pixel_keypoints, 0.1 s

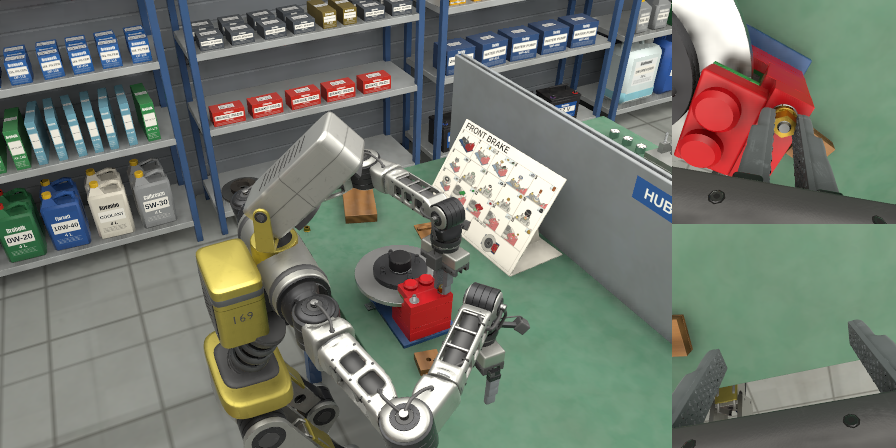R 282 314 1292, 5 82 58, 38 52 -77, 100. L 253 147 1508, 4 81 58, 61 44 -66, 16. Base. Camera 1149, -5 -81 -58

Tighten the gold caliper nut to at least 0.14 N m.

R641665500 L608531500606594503604586498 B500500500
